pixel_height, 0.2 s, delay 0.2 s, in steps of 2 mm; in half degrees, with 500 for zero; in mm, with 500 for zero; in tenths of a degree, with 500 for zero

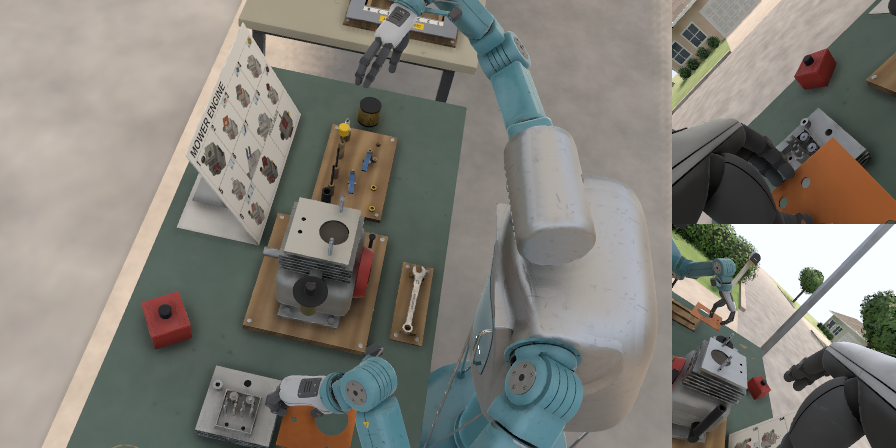R 179 1042 1134, -20 94 -27, -56 -34 -75, 96, tips 15 -12 123, 21 106 124, 4 106 125. L 48 1273 510, 1 100 -1, 98 -1 -20, 39, tips 15 -20 124, 21 -74 125, 4 -76 125. Base. Camera 2169, 7 81 58, 100 -9 0

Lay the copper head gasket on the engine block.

R378073563500500500500t500500500 L290359472501500500486t501488498i500506499m500504499
